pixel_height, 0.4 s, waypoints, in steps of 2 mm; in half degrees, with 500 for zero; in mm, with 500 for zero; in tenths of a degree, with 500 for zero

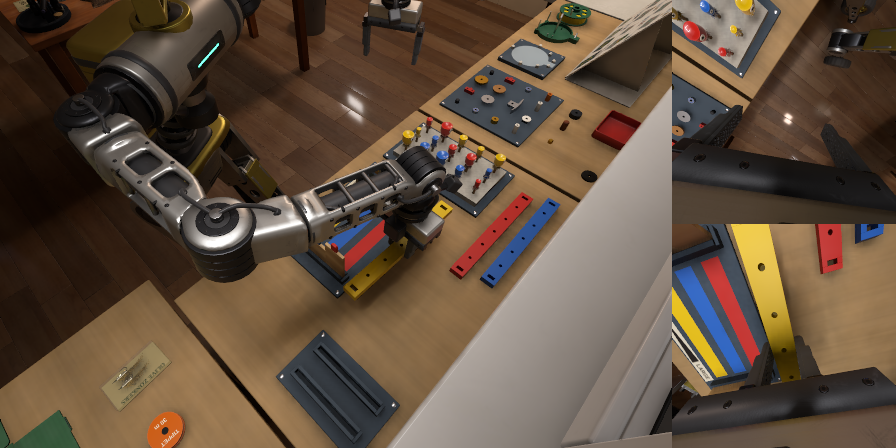R 112 633 374, 0 100 0, 68 0 -73, 30. L 120 545 862, 0 100 0, -94 0 35, 110. Base. Camera 1527, -2 83 56, 100 2 0

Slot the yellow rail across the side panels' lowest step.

R379204474500500500488 L390053491 B499500500
